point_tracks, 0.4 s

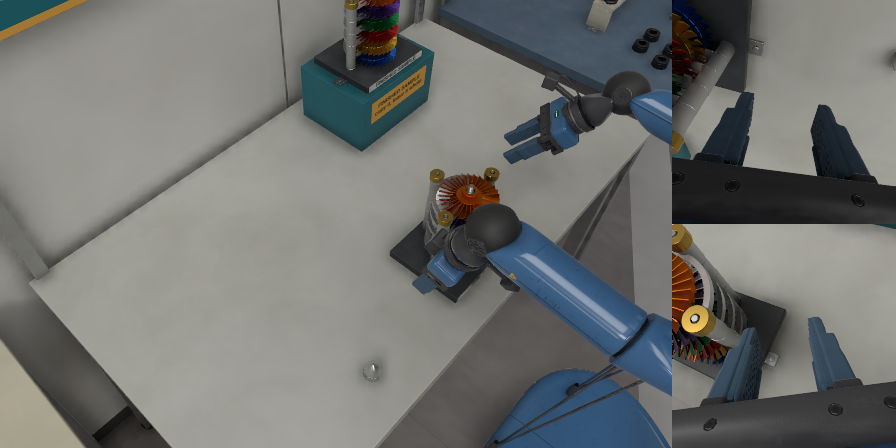R 349 -152 1160, -69 33 65, 20 -77 61, 43. L 166 85 1009, -22 34 91, -65 65 -40, 53. Base. Camera 1004, -1 -62 -78
0: (569.0, 118.8, 1.082)
1: (511.3, 157.0, 1.140)
2: (512.0, 135.3, 1.179)
10: (460.2, 251.6, 0.899)
11: (418.8, 286.8, 0.994)
12: (443.4, 257.9, 1.023)
base: (0.000, 0.000, 0.000)

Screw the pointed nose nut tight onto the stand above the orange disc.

0: (568.8, 118.8, 1.082)
1: (511.1, 157.0, 1.141)
2: (511.8, 135.2, 1.179)
10: (438.0, 270.4, 0.899)
11: (420.3, 315.1, 0.991)
12: (410.8, 274.9, 1.020)
